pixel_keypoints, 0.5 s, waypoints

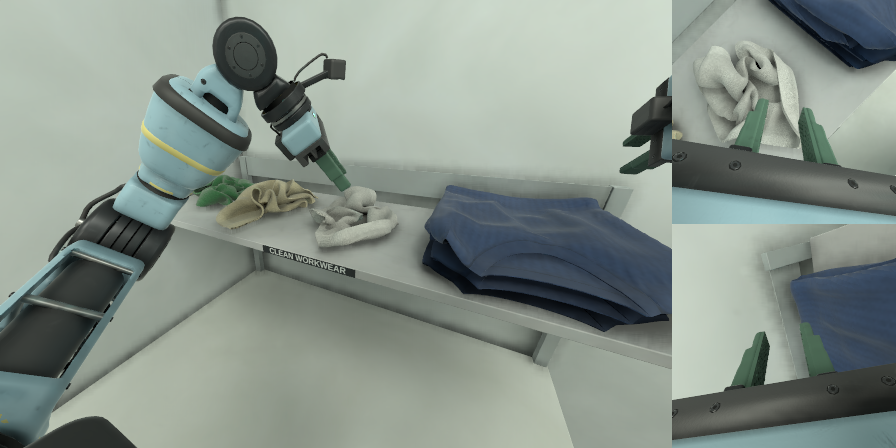R 457 -107 369, 38 21 90, -25 96 -11, 35. L 7 -82 418, 55 59 59, 13 64 -76, 35. Base. Head 26 23. Camera 1445, 0 -92 -39

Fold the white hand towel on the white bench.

R868317499 L406406548464492495460476512 B500500500 E500500
